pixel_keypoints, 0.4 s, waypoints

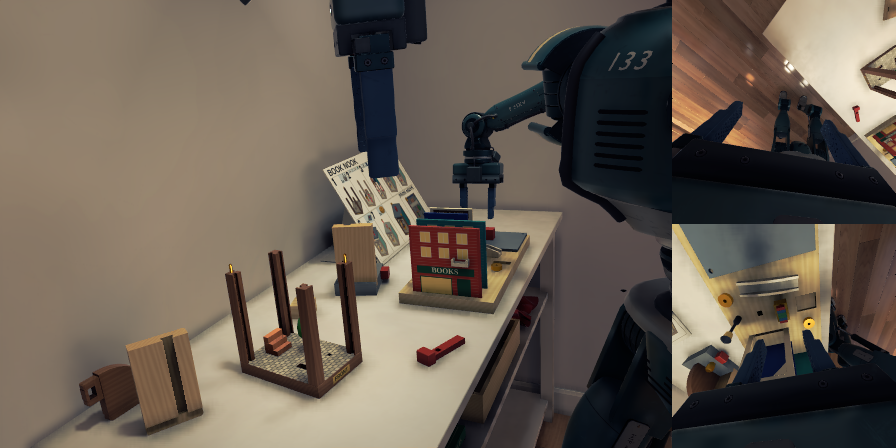R 341 -25 1339, 2 99 13, 88 4 -47, 51. L 32 -62 450, 11 95 28, -2 -28 96, 110. Base. Camera 540, -11 -95 -28

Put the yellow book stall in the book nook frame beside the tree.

R641429506627502506653504508 L524149500 B500500500
